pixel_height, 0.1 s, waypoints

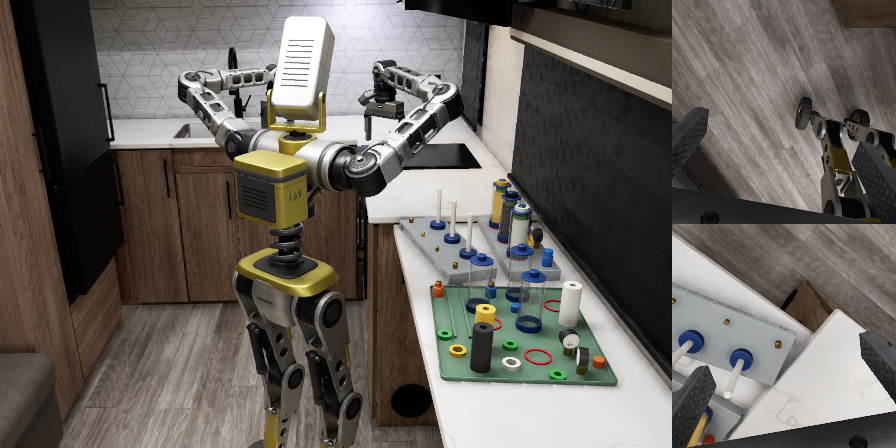R 141 523 1952, 0 100 0, -77 0 64, 110. L -207 566 2186, 0 100 0, 77 0 -64, 110. Base. Camera 862, -1 38 93, 100 1 0

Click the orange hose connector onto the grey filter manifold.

R383139339 L277135295500500500500 B500500424
